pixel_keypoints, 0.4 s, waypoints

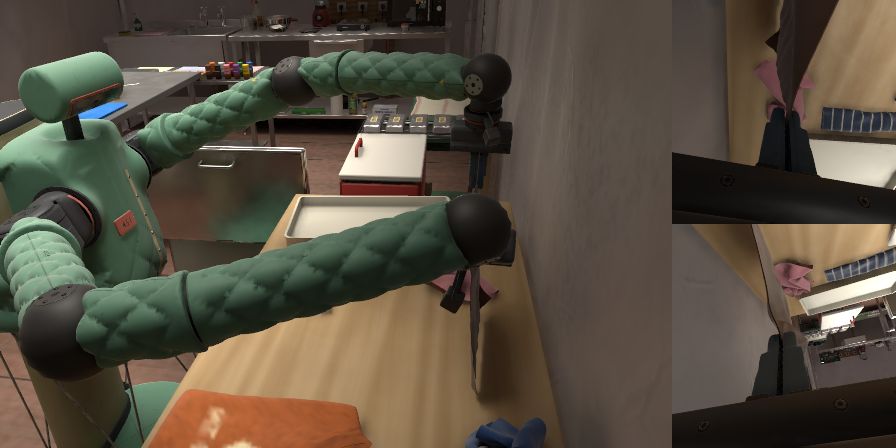R 211 47 849, 23 19 96, -97 -8 24, 2. L 282 -86 1090, 6 84 53, -97 -8 24, 2. Base. Camera 746, -4 -89 -46

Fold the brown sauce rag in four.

R633533505638550505627550504 L643357504631439504646441503 B500500500
